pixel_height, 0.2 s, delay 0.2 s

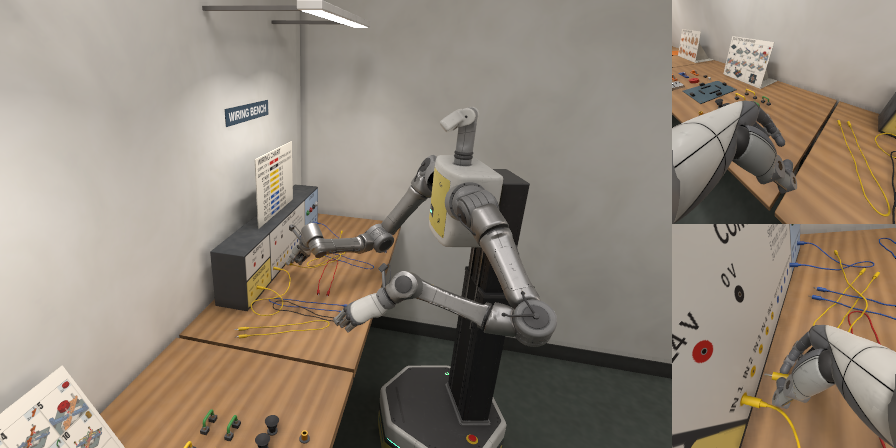R -192 870 1677, -63 77 -10, 29 35 89, 0, tips 18 40 122, 20 61 123, 7 49 68, -11 47 60. L 46 749 1081, -36 80 48, 80 0 60, 12, tips 16 -30 122, 18 -71 123, 6 -47 80, -11 -43 71. Base. Camera 932, 1 37 93, 100 -2 0

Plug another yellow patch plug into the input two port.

R285265054499500500501t502510496i501490495r500500500 L345320184500500500501t500500500i500500500m500500500r500500500 B500500500
